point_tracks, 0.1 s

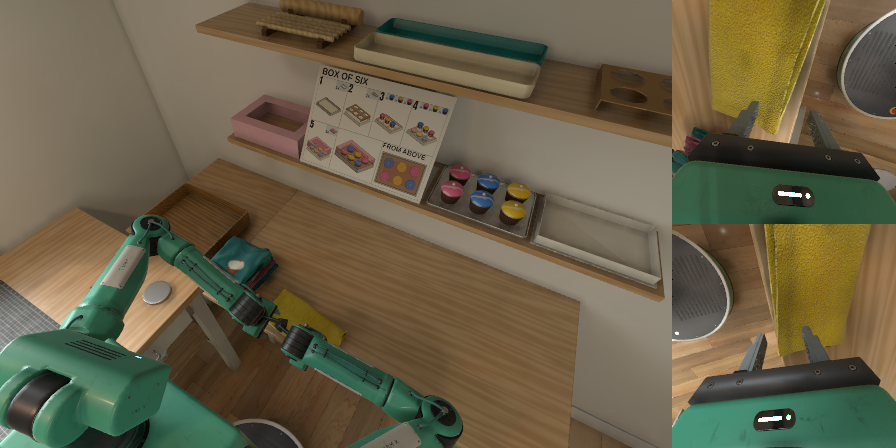R -71 402 1047, 13 46 88, 46 -81 36, 53. L -220 333 1115, 13 46 88, -47 81 -35, 73. Base. Camera 1091, 0 -66 -75
0: (304.3, 346.2, 0.942)
1: (306.6, 362.6, 1.034)
2: (317.9, 340.5, 1.060)
10: (256.9, 314.9, 1.010)
11: (261.6, 335.6, 1.099)
12: (276.5, 310.1, 1.131)
base: (0.000, 0.000, 0.000)

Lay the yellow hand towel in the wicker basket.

0: (300.6, 353.9, 0.941)
1: (306.8, 364.1, 1.044)
2: (317.6, 341.0, 1.059)
10: (254.3, 321.8, 1.012)
11: (262.4, 337.8, 1.112)
12: (276.6, 309.6, 1.134)
